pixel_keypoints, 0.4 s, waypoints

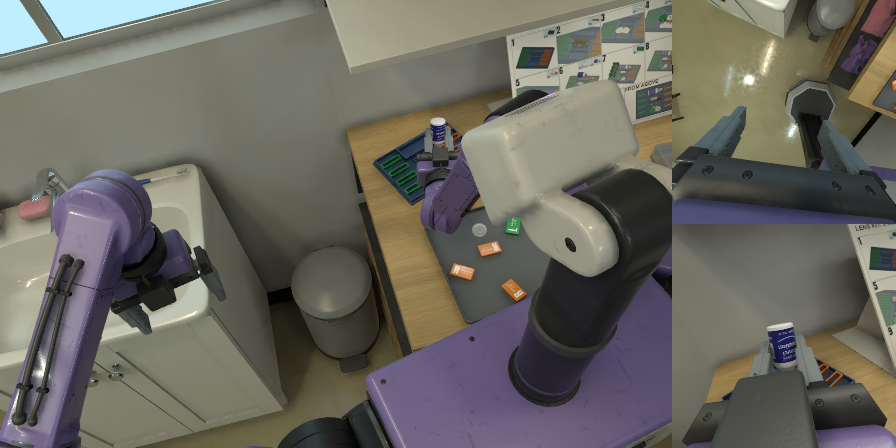R 222 -193 1195, 6 -81 58, 99 -3 -15, 31. L -205 107 724, 14 56 82, 91 -40 12, 94. Base. Camera 1827, -14 -56 -82

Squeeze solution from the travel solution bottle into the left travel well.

R603429500596367498605366502 L306550501385591501304646500 B500500500
